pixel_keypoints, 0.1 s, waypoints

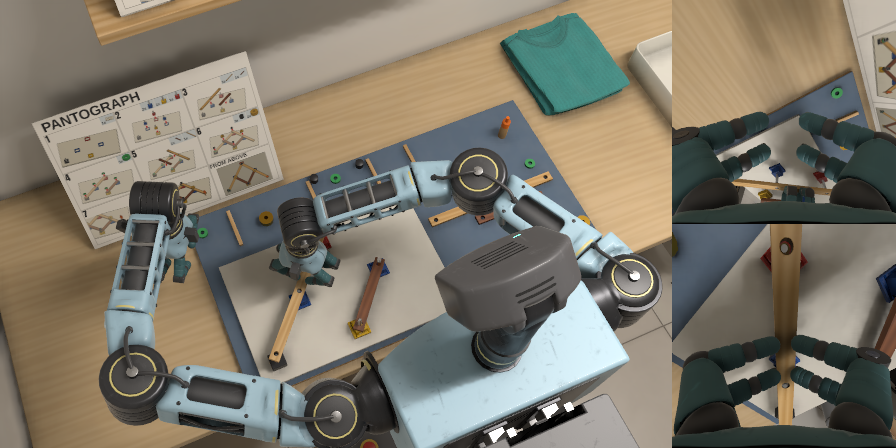R -59 96 1464, 1 44 90, 95 27 -14, 9, tips 19 -11 108, 19 14 111, -19 14 111, -19 -11 108. L -289 61 1402, 1 44 90, 13 -89 43, 25, tips 18 20 109, 19 -21 109, -19 -21 109, -19 21 109. Base. Camera 2242, -1 -44 -90

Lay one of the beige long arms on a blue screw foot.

R467538509465572508474576508t500507496i500485489m500486490r500512489 L332506500348533499343562501t500501500i500500500m500499500r500501500 B500500500
